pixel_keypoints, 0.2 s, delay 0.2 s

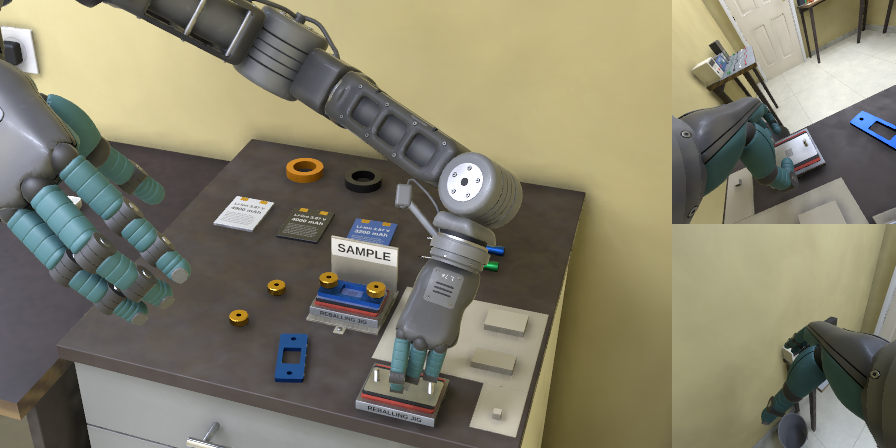R -110 2 573, 69 55 47, 25 43 -87, 96, tips 15 -12 123, 21 106 124, 4 106 125, -13 107 122. L 77 168 1062, -18 81 56, 32 -49 81, 27, tips 16 -17 107, 16 -76 108, 6 -43 74, -10 -41 66. Base. Camera 1547, -1 -85 -53

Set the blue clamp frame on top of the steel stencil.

L575583503567694499554726503t500499500i500501500m500500500r500500500 B500500500
